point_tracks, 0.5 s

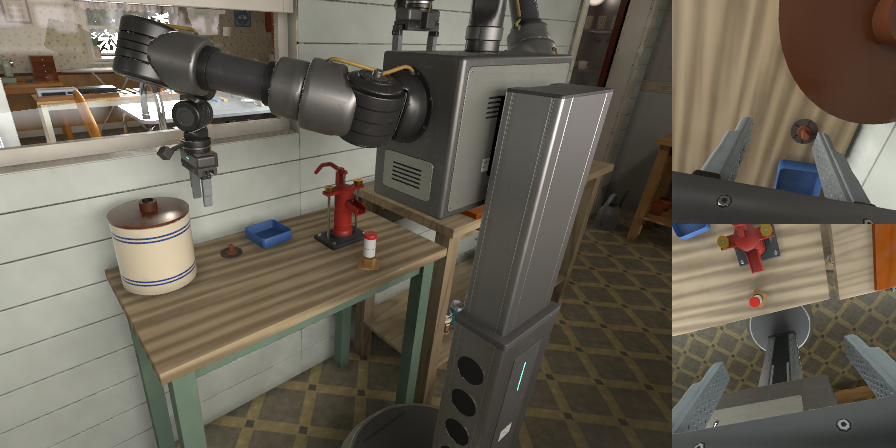R 194 -407 1032, -3 91 42, 79 -24 57, 110. L -341 -68 1042, -3 90 43, -63 -35 69, 58. Base. Camera 617, 3 -91 -42
0: (417.5, 8.3, 0.981)
1: (393.8, 62.2, 0.995)
2: (428.9, 61.5, 1.069)
10: (196.1, 150.3, 0.991)
11: (195.4, 191.9, 1.069)
12: (207.6, 201.2, 1.015)
base: (0.000, 0.000, 0.000)

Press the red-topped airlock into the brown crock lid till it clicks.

0: (418.4, 7.3, 0.982)
1: (394.8, 61.3, 0.996)
2: (429.9, 60.5, 1.069)
10: (257.2, 161.6, 1.025)
11: (252.5, 201.2, 1.103)
12: (267.2, 210.5, 1.049)
